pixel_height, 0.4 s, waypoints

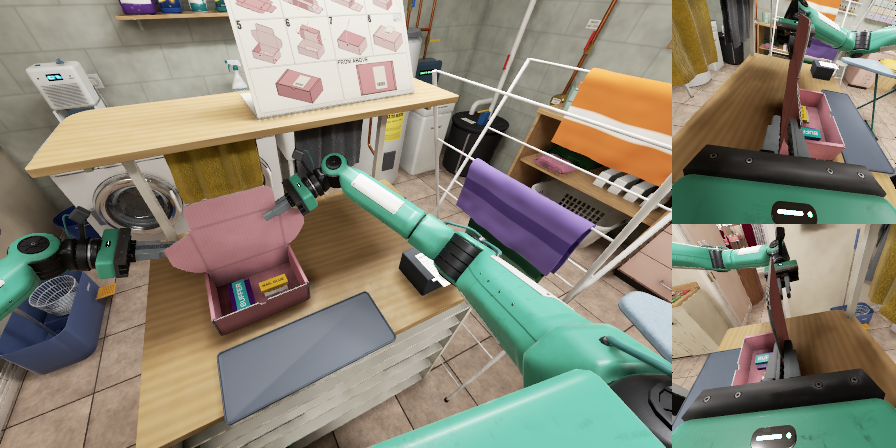R -174 432 511, -84 35 -43, -45 3 89, 3. L -391 459 415, 85 34 40, 43 0 -90, 12. Base. Camera 635, 0 67 74, 100 0 0

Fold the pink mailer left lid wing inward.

R266213203500500500497 L177252172501500500548 B500500500
